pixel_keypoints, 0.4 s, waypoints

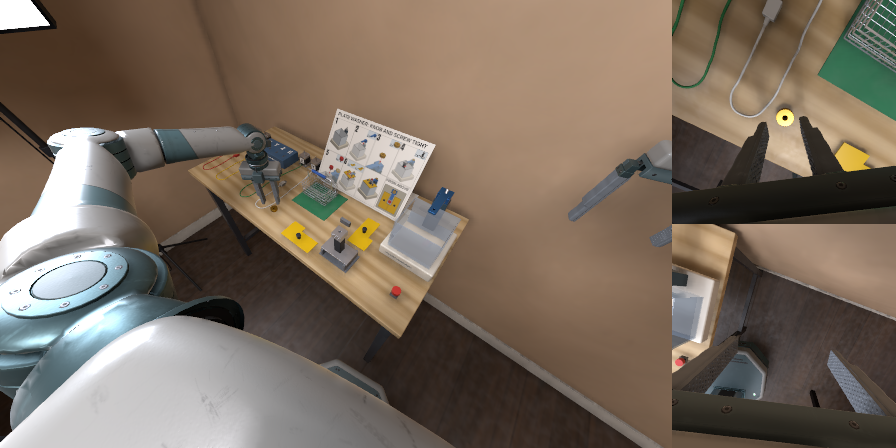R 576 4 461, 0 63 78, 88 37 -30, 128. L -254 -92 870, 0 63 78, 100 3 -2, 45. Base. Head 28 51. Camera 677, 0 -63 -78

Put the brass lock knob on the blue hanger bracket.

R846434500 L429441544 B500500500
